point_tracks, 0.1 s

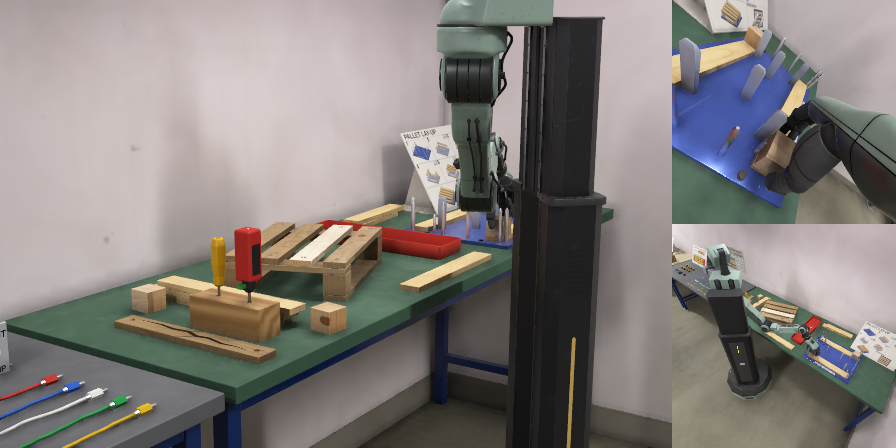R 474 -12 2801, 2 98 21, 57 -18 80, 70, tips 20 11 149, 31 101 150, 8 101 150, -13 48 80. Base. Camera 1496, 0 -98 -21
0: (498.4, 178.2, 2.777)
1: (491.0, 221.6, 2.765)
2: (504.3, 216.2, 2.838)
3: (0.020, 0.011, 0.149)
4: (0.031, 0.101, 0.150)
5: (0.008, 0.101, 0.150)
6: (-0.013, 0.048, 0.080)
base: (0.000, 0.000, 0.000)

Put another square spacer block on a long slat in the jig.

0: (498.5, 177.6, 2.776)
1: (491.0, 221.0, 2.765)
2: (504.3, 215.6, 2.837)
